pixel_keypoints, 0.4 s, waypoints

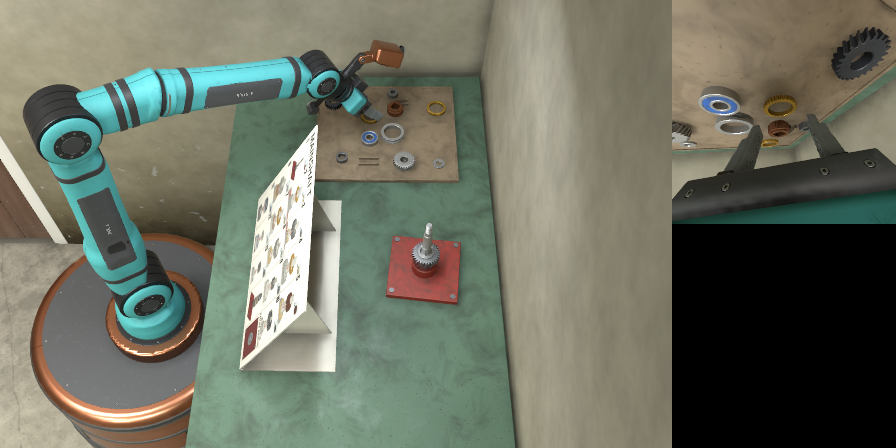R 82 -288 1813, 55 19 81, -49 -72 50, 62. Base. Camera 1399, -4 -56 -83

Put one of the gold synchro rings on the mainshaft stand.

R507308511 B500500500
